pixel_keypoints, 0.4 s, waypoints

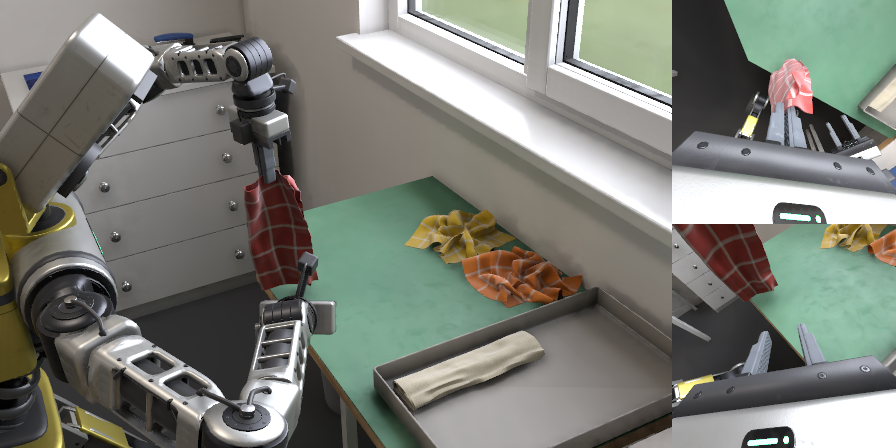R -47 143 1290, 10 3 100, 100 0 -10, 38. L -120 -86 1377, 10 85 52, 65 34 -68, 3. Base. Camera 875, -5 -86 -50

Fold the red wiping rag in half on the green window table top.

R459639500 L407336491421433494414430489 B500500500
